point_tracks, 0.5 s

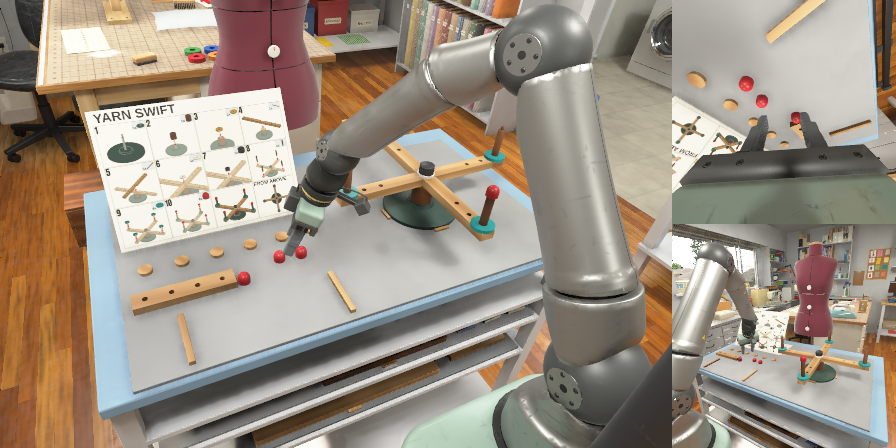R -88 32 927, -42 69 59, -6 62 -78, 46. Base. Camera 714, 5 -78 -62
0: (314.1, 195.1, 0.857)
1: (292.7, 228.7, 0.953)
2: (288.2, 250.4, 0.901)
base: (0.000, 0.000, 0.000)

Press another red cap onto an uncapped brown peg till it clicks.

0: (261.9, 212.5, 0.886)
1: (238.8, 250.8, 0.963)
2: (247.6, 272.0, 0.917)
